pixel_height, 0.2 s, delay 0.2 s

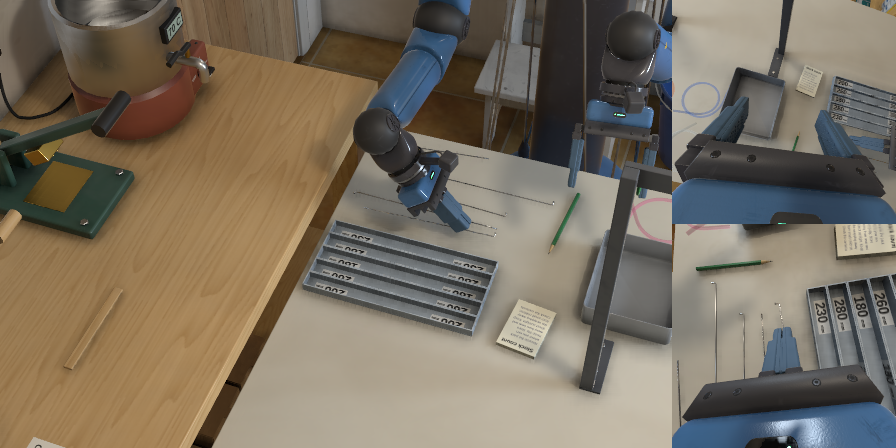R 131 1416 1245, 60 77 -22, -34 0 -94, 0. L 344 1255 1170, -17 78 -61, -96 0 27, 94. Camera 1453, -4 75 66, 100 5 0

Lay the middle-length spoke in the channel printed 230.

R450233059500503500499 L607183198
